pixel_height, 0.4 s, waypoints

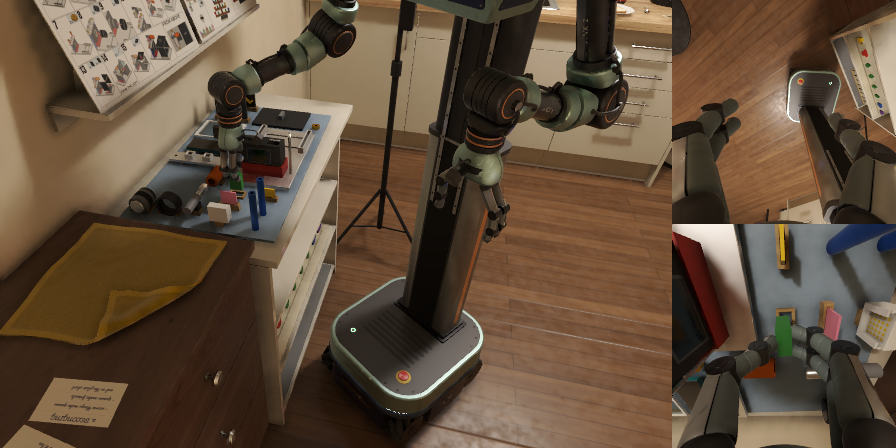R -252 706 1071, -3 100 1, -19 0 -98, 10, tips 0 -14 145, 12 13 147, -12 14 146. L 250 535 684, 0 100 0, -65 0 76, 100, tips 0 60 146, 12 -58 147, -12 -58 147. Base. Camera 789, 2 63 77, 100 -2 0

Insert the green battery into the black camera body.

R257127183497502500490t500532480i500473485m500474486 L464215254500500500501t500499500i500500500m500500500 B500500500
